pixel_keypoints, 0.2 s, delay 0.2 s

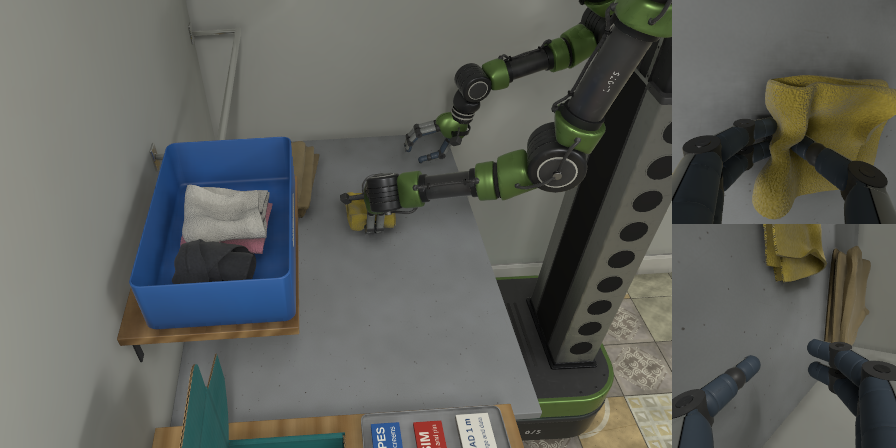R 217 -195 1532, -74 52 43, -67 -52 -53, 43, tips 0 -31 146, 12 30 147, -12 30 147. L 89 -8 1435, -5 53 85, -8 -85 53, 11, tips 0 13 142, 12 -15 145, -12 -15 145. Base. Camera 1001, -3 -73 -68

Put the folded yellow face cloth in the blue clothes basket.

R616352500587402501571379499t500501500i500500500m500500500 L540456500533487501535498505t500487495i500512496m500512496 B500500500
